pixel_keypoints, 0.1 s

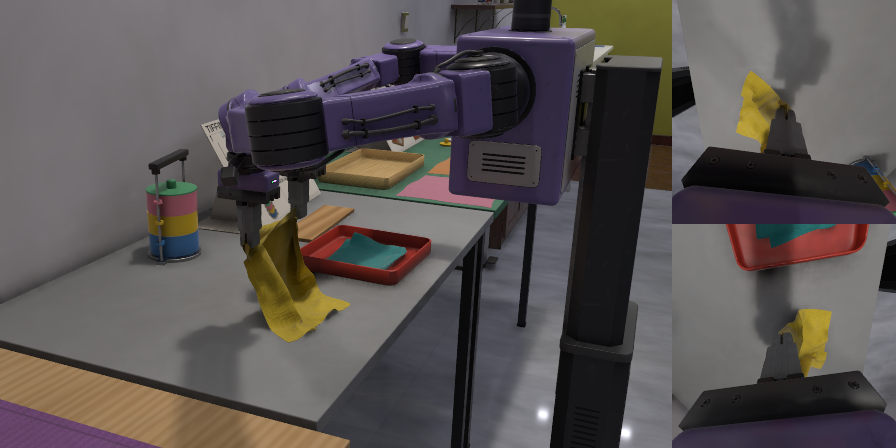R -72 -25 1436, -1 95 30, 92 13 -38, 2. L -148 26 1273, -1 95 30, -92 -13 38, 2. Base. Camera 577, 1 -95 -30

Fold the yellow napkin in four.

R451400511447488510454490511 L400433512397531511406533513 B500500500
